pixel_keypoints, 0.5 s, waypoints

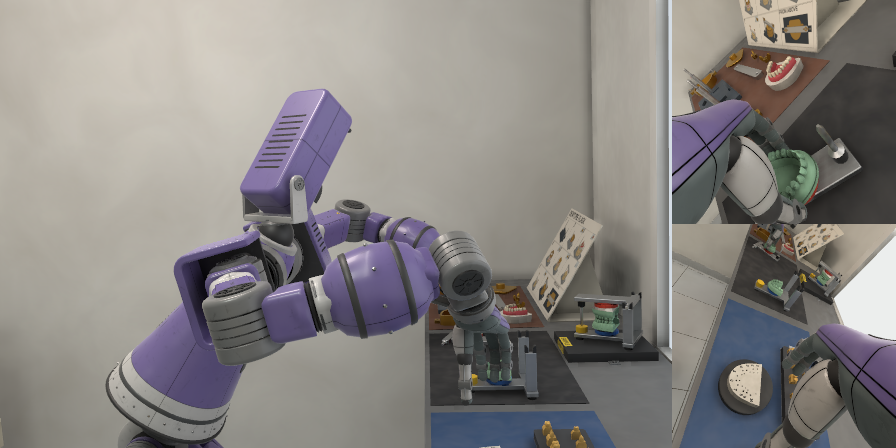R 205 232 1077, 6 99 12, 46 -14 87, 85, tips 15 -3 125, 21 97 125, 4 97 125, -13 97 121. L 349 263 1902, 6 99 13, -44 14 -88, 57, tips 14 -11 124, 20 -81 125, 3 -86 125, -13 -77 122. Base. Camera 558, -6 -99 -12

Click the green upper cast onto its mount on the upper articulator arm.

R638615501629754501650719501t500500500i500501500m500500500r500500500 L632588502631660504637651498t505451484i500529493m501517496r500501500 B500500500
